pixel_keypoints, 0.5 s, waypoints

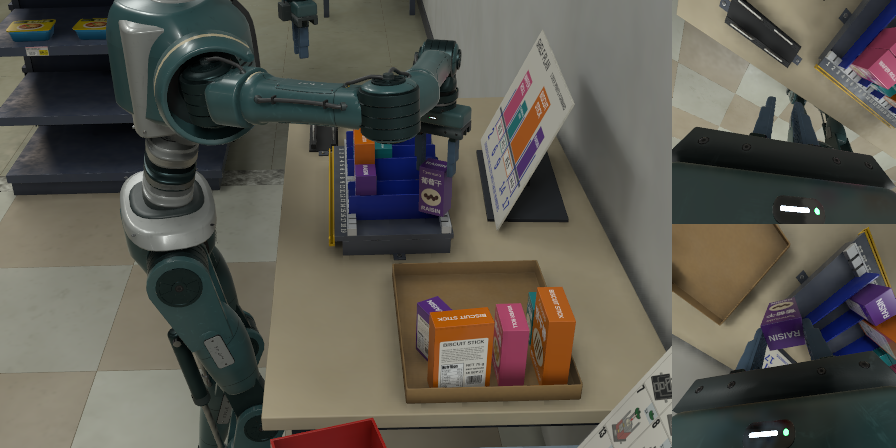R 184 -106 1641, 3 86 51, -87 -23 43, 49. L -79 -392 2020, 2 86 51, 37 47 -80, 24. Base. Camera 1797, -3 -86 -51

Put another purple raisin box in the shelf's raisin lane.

R563279533568379525557359539 L462162500468245500461236500 B500500500
